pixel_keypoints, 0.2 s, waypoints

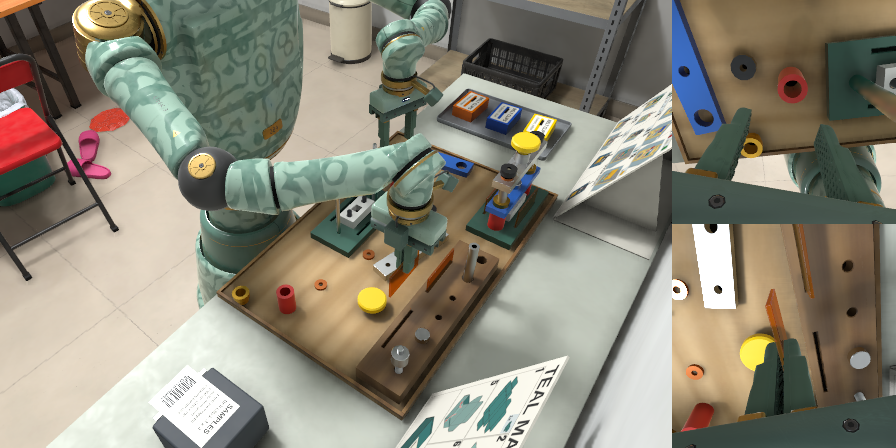R 116 66 921, 4 71 70, 79 40 -45, 3. L 128 -179 1154, 5 73 69, -84 40 -37, 54. Base. Camera 822, -4 -70 -71

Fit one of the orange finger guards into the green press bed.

R566438539559513535567519538 L575307503558391504584371506 B500500500
